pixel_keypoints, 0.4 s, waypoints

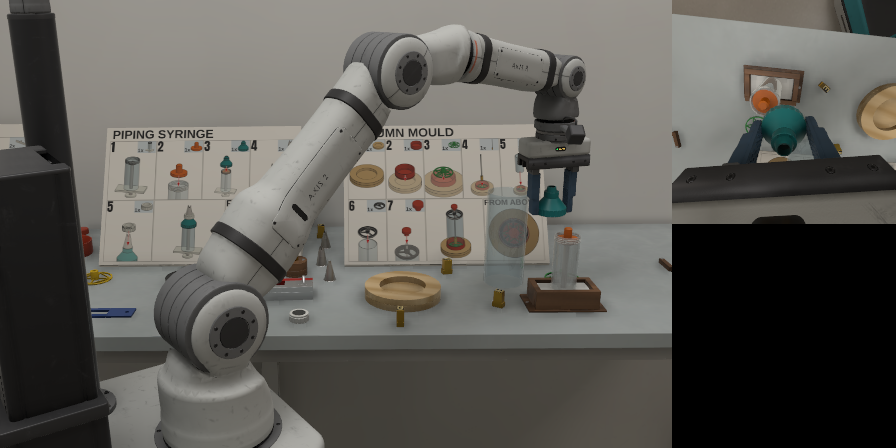R 374 -31 1292, 3 95 31, -98 8 -15, 51. Base. Camera 1405, -1 -95 -30

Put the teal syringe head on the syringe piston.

R732372501744470502710475499 B501500500
